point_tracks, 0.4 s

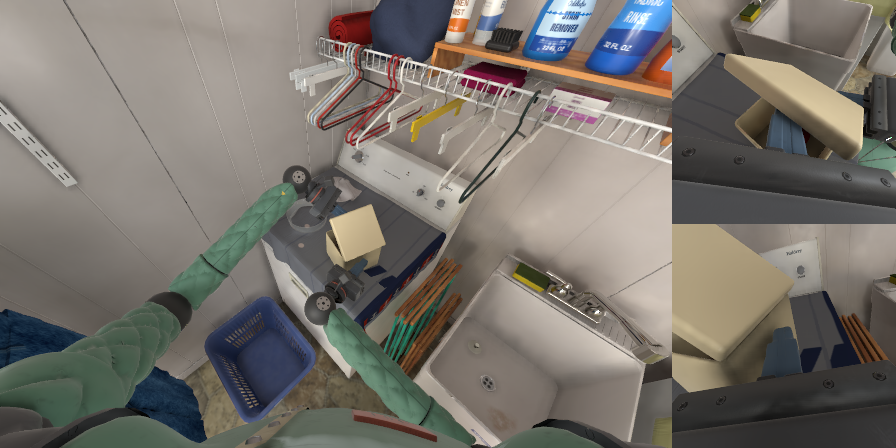R 89 128 806, 63 -51 58, 77 47 -43, 0. L 42 -14 810, 78 59 21, -47 78 -41, 0. Head 1 47. Camera 780, 0 -67 -74
0: (339.3, 286.4, 0.736)
1: (359.8, 260.6, 0.811)
2: (364.9, 263.9, 0.802)
10: (318.8, 196.2, 0.785)
11: (346.6, 221.0, 0.806)
12: (349.4, 216.3, 0.814)
head: (0.021, 0.825)

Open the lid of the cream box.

0: (339.4, 286.4, 0.736)
1: (359.9, 260.6, 0.811)
2: (364.9, 263.9, 0.802)
10: (330.5, 187.5, 0.718)
11: (353.9, 219.5, 0.750)
12: (357.8, 214.9, 0.758)
